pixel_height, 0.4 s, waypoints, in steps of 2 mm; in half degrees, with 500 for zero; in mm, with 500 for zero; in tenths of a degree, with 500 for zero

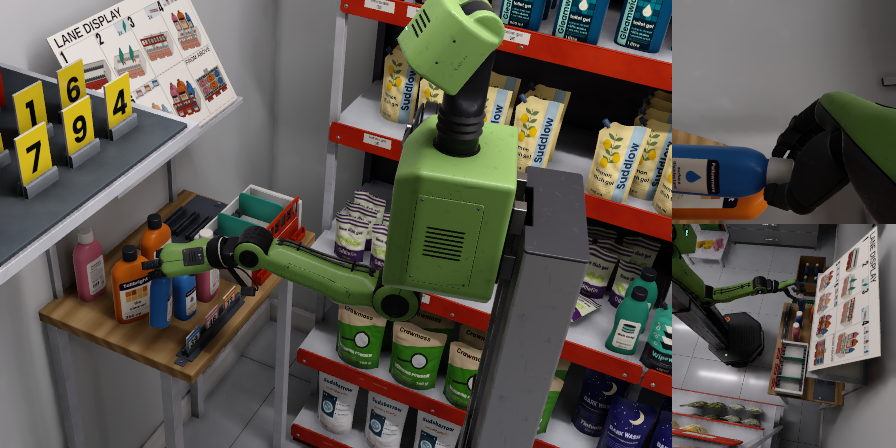R -278 1078 1326, -53 61 59, -83 -23 -51, 26, tips 16 25 124, 24 65 125, 6 67 125, -10 42 56. Base. Camera 2125, 4 58 81, 100 -7 0

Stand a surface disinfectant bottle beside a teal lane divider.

R176224569486510510485t499516496i499492498m500493498r500501499 B500500500
